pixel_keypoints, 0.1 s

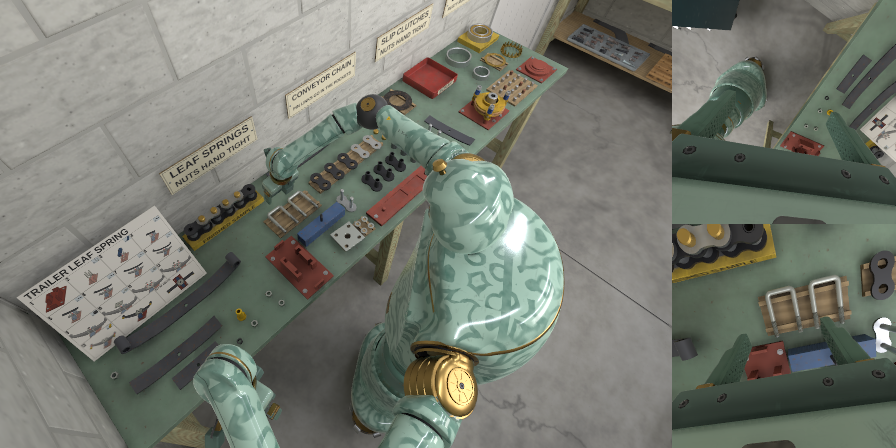R -189 -106 1331, -17 34 93, 71 -61 35, 84. L -167 339 778, 0 52 85, -87 -43 26, 110. Base. Camera 1268, 0 -53 -85

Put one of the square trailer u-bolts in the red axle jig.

R446439522 L402740500 B500500500
